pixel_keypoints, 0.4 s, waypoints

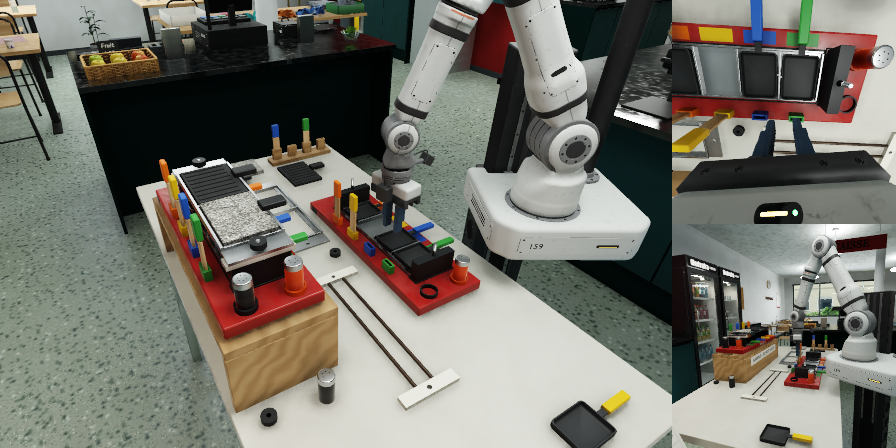R 132 -1 1036, 0 83 56, 62 44 -65, 24. Base. Camera 719, 0 -83 -56

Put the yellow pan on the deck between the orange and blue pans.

R559430501549492501562504501 B520500499
